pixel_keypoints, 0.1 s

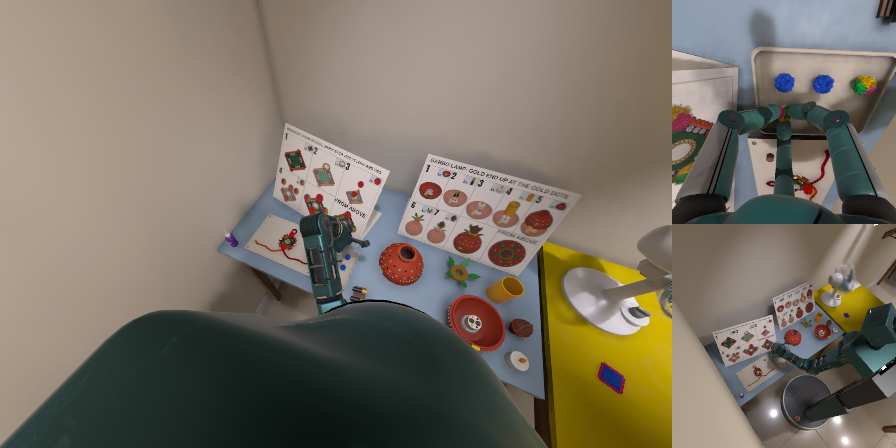R 4 98 788, 0 55 83, -78 52 -34, 11, tips 0 -14 152, 13 7 152, -11 7 153. Base. Camera 1487, 0 -55 -84

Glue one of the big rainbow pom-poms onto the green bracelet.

R500513494503536492498542497t500503499i496498498m504497498 B500500500
